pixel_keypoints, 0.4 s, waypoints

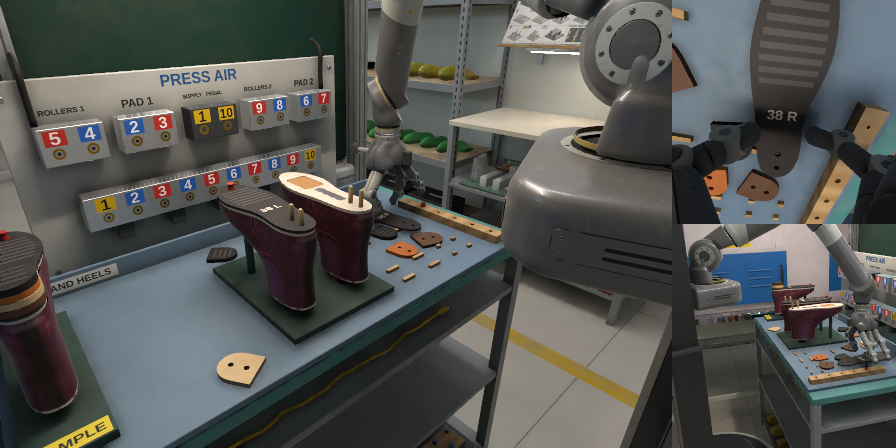R 128 -46 1094, 3 90 44, 64 -36 68, 45, tips 0 -36 161, 30 124 157, 0 33 163, -30 124 157. Base. Camera 479, -2 -91 -42

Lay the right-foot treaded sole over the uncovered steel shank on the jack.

R552406503541480499559466505t500495503i500500500m500507504r500500500 B500500500
